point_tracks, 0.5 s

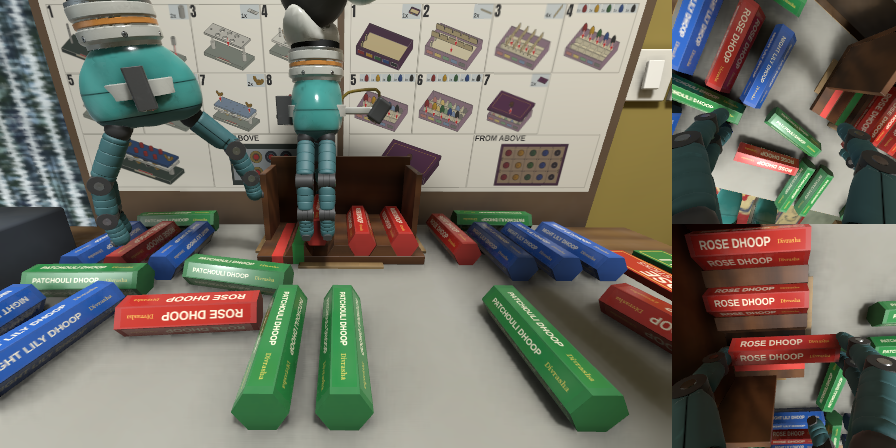R -20 -21 383, 1 93 36, -1 36 -93, 110, tips 0 -64 146, 12 63 147, -12 63 148. L -156 -19 318, 11 86 51, 88 -32 35, 120, tips 0 69 146, 12 -68 147, -12 -68 147. Base. Head 0 21. Camera 193, 0 -94 -35
0: (316.3, 106.3, 0.340)
1: (321.6, 193.1, 0.444)
2: (315.9, 224.6, 0.323)
3: (0.000, -0.064, 0.146)
4: (0.012, 0.063, 0.147)
5: (-0.012, 0.063, 0.148)
10: (139.9, 81.8, 0.257)
11: (253.1, 186.7, 0.343)
12: (114.8, 226.0, 0.293)
13: (0.000, 0.069, 0.146)
14: (0.012, -0.068, 0.147)
15: (-0.012, -0.068, 0.147)
base: (0.000, 0.000, 0.000)
head: (0.001, 0.361)

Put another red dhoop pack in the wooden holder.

0: (316.7, 108.0, 0.340)
1: (321.7, 195.6, 0.437)
2: (316.7, 223.9, 0.330)
3: (0.000, -0.053, 0.148)
4: (0.012, 0.055, 0.149)
5: (-0.012, 0.056, 0.149)
10: (74.0, 88.6, 0.256)
11: (190.4, 211.9, 0.311)
12: (44.0, 224.1, 0.295)
14: (0.012, -0.067, 0.147)
15: (-0.012, -0.067, 0.147)
head: (0.000, 0.358)
